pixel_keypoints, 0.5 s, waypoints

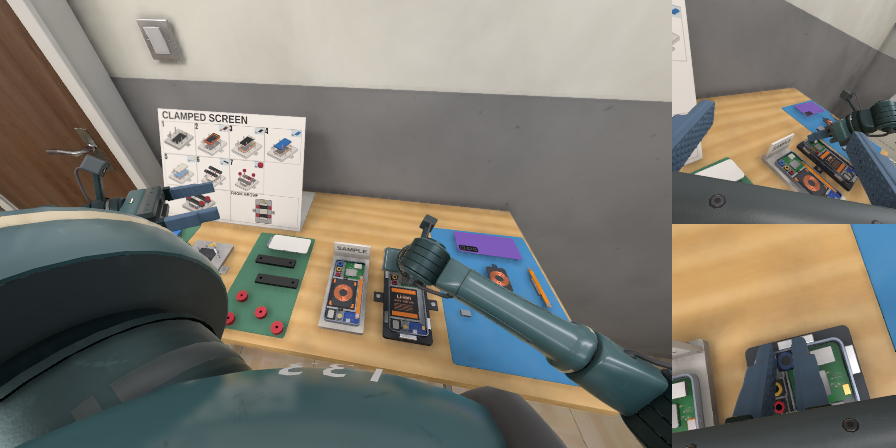R 165 100 578, 12 20 97, 98 14 -15, 15. L -234 -45 432, 89 -26 38, 46 47 -75, 110. Base. Camera 513, 0 -73 -68

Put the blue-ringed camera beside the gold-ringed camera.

R567559503554559502564562505 L294486500 B500500500
